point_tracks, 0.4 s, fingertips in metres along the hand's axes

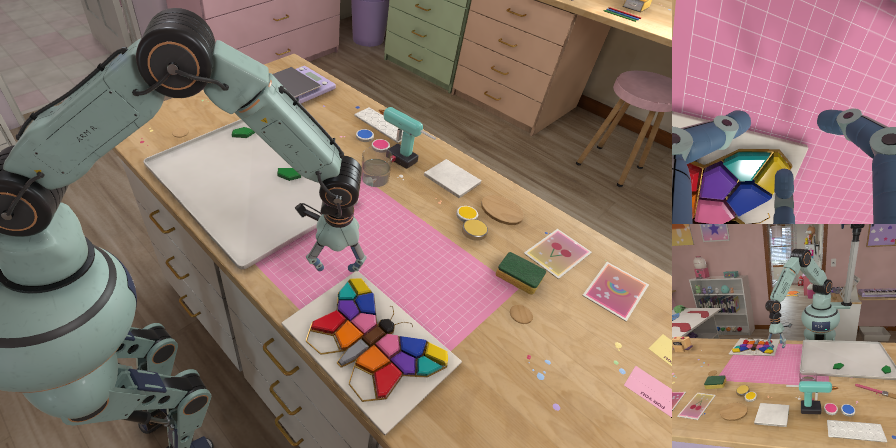R 0 78 1086, -4 62 79, 86 -38 34, 63, tips 0 -39 146, 34 20 147, -34 20 147. Base. Camera 891, 2 -70 -71
0: (337.0, 224.9, 0.992)
1: (318.7, 265.2, 1.072)
2: (350.7, 250.4, 1.100)
3 thumb: (0.000, -0.039, 0.146)
4 index: (0.034, 0.020, 0.147)
5 middle: (-0.034, 0.020, 0.147)
base: (0.000, 0.000, 0.000)

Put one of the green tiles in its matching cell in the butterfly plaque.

0: (319.0, 188.5, 1.071)
1: (303.3, 229.7, 1.148)
2: (333.8, 217.2, 1.176)
5 middle: (-0.035, 0.020, 0.147)
